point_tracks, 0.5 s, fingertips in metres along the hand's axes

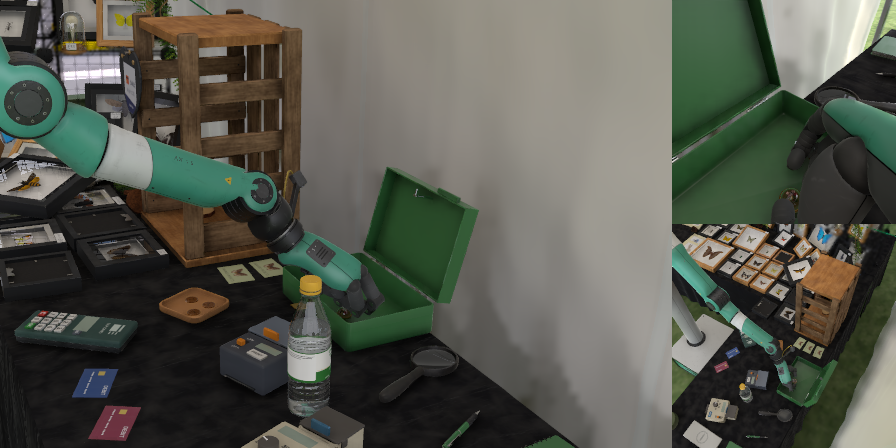R 20 136 1472, 19 65 73, 80 33 -50, 22, tips 24 29 133, 25 88 135, 9 54 93. Camera 677, 3 -93 -36
0: (333.7, 258.9, 1.384)
1: (337.2, 298.2, 1.483)
2: (356.9, 307.3, 1.462)
3 thumb: (0.024, 0.029, 0.133)
4 index: (0.025, 0.088, 0.135)
5 middle: (0.009, 0.054, 0.093)

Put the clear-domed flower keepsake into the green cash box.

0: (314.1, 219.4, 1.344)
1: (322.8, 260.2, 1.445)
2: (343.0, 268.3, 1.424)
4 index: (0.025, 0.087, 0.135)
